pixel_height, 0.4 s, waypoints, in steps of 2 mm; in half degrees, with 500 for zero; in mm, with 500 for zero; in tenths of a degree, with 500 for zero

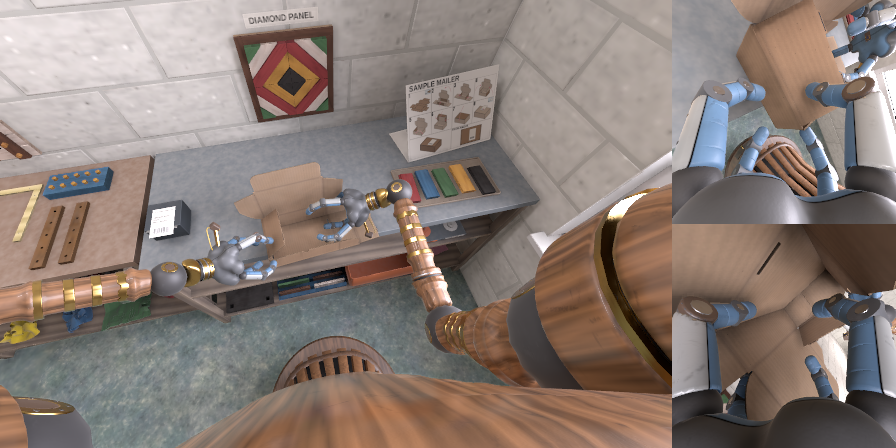R -55 802 492, -91 41 -10, -40 -91 -10, 109, tips 0 -64 178, 65 0 179, 0 65 179, -65 0 179. L -236 804 362, 60 61 51, 44 -79 42, 84, tips 0 54 179, 49 0 179, 0 -49 179, -50 1 179. Base. Camera 1694, 0 86 51, 100 0 0

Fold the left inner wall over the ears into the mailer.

R318220441500498504525t500476499i500500500m500500500r502501500 L265250444495517500479t500490498i487500497m500511497r512499497 B500500500
